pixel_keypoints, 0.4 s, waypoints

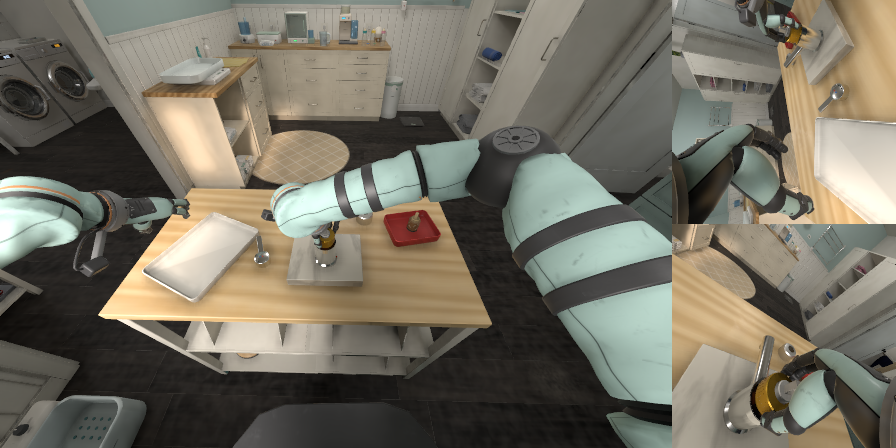R -27 32 558, -1 68 73, 51 -62 59, 42, tips 11 13 104, 19 67 105, 4 67 105. L -366 -6 483, -39 25 89, -74 48 -46, 59, tips 13 -4 104, 18 -75 106, 3 -75 105. Camera 1354, 0 -68 -73

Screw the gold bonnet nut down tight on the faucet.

R487463498479530498498506499t501497500i500503500m500504500 L311467500309509497352481503t500499500i500500500m500500500
